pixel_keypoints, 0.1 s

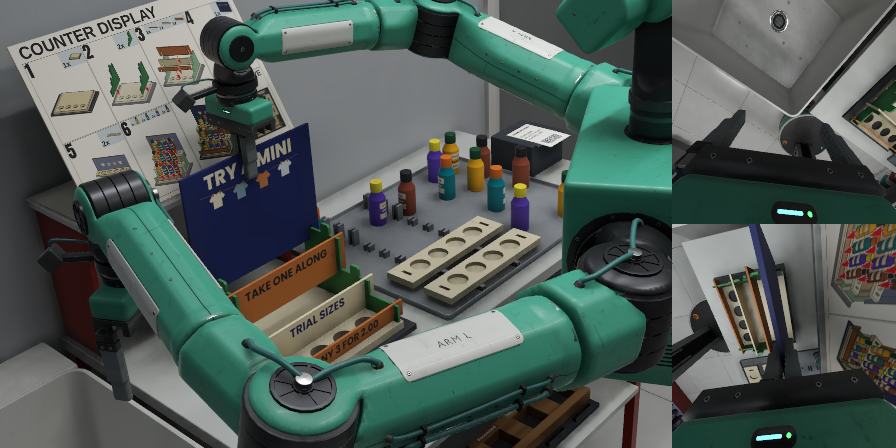R -141 -88 1573, 9 88 47, -71 -27 64, 5. L -228 165 1192, 8 88 46, 32 -46 83, 110. Base. Camera 939, -8 -88 -46

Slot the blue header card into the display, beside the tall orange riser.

R402319502415425503407421501 L294574500 B500500500
